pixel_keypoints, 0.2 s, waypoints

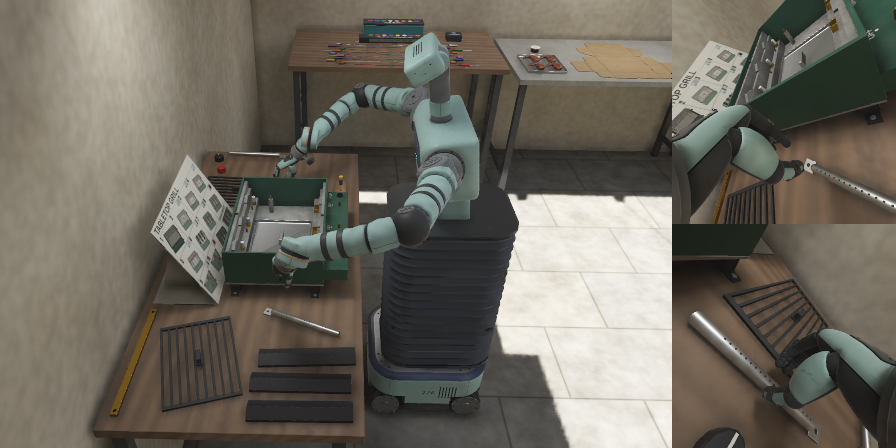R -190 -161 2136, 0 80 59, -100 2 -3, 27, tips 13 20 105, 18 59 105, 4 59 105. L -144 158 1544, -1 80 59, 55 50 -67, 12, tips 12 -22 104, 13 -57 106, 6 -37 62. Base. Camera 1176, 1 -81 -59

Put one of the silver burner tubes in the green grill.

R448400505458441505442442505t500500500i500500500m500500500 L445533500451590498443578502t500499500i500500500m500500500 B500500500
